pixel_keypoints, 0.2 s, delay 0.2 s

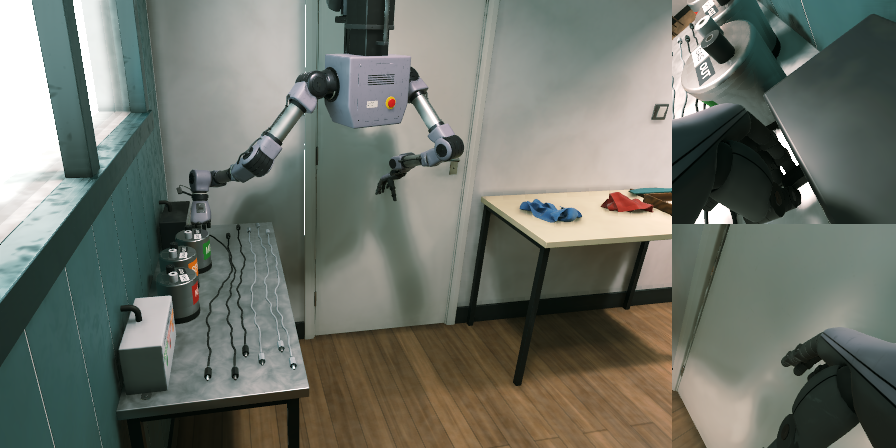R 246 -140 2401, -4 93 38, -60 -32 73, 96, tips 15 -12 123, 26 105 124, 5 106 125, -16 106 122, -40 102 103. L -560 39 1988, -11 80 59, -19 -60 78, 10, tips 14 -33 124, 22 -61 126, 5 -56 126, -12 -43 56, -28 -40 51. Base. Camera 878, 3 -92 -38

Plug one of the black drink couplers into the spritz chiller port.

R551421500557461500541451500t500500500i500500500m500500500r500500500l500500500 L358475500360510497359514502t506460480i498523491m500520489r500500500l500500500 B500500500
